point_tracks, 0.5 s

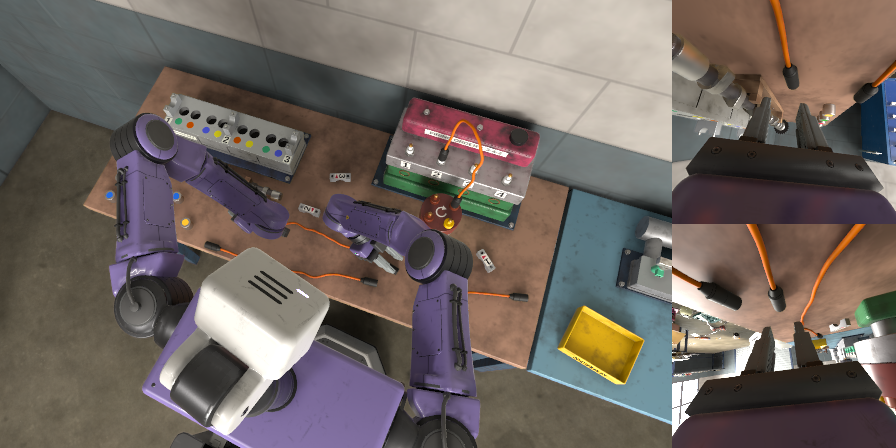R 145 98 1169, 63 59 51, 55 -80 25, 29. L -263 -45 1243, -52 -17 84, -62 75 -23, 37. Base. Camera 1206, -5 -33 -94
0: (363.7, 234.1, 1.108)
1: (386.7, 269.2, 1.163)
2: (396.7, 253.4, 1.175)
10: (254.7, 213.2, 1.142)
11: (231.3, 214.5, 1.236)
12: (245.3, 198.8, 1.249)
base: (0.000, 0.000, 0.000)

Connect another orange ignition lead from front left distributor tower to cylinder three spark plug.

0: (362.0, 239.5, 1.149)
1: (384.8, 272.6, 1.204)
2: (394.1, 257.2, 1.216)
10: (257.8, 219.4, 1.182)
11: (234.5, 221.2, 1.276)
12: (247.7, 205.7, 1.290)
